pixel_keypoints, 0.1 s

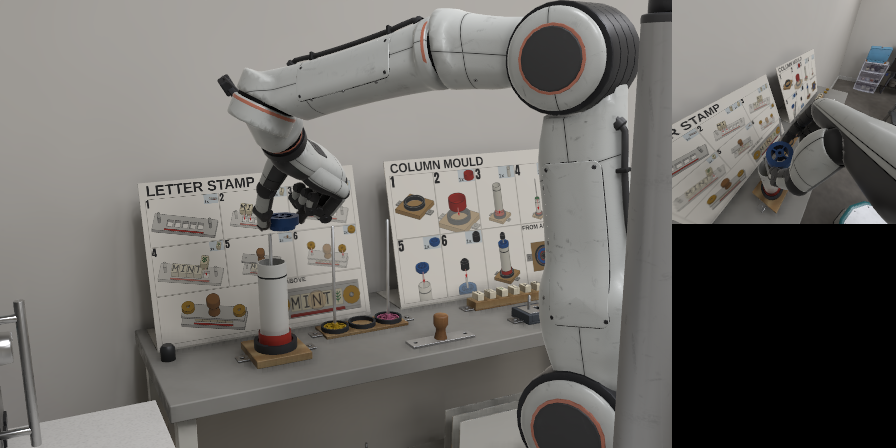R -85 -12 1219, -34 71 62, 78 -16 61, 31, tips 21 30 176, 21 102 178, 9 63 94, -14 59 84, -31 57 76. Camera 515, -2 -97 -23

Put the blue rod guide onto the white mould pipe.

R464408514432492517450487509t500505499i501495499m500500500r500500500l501500501
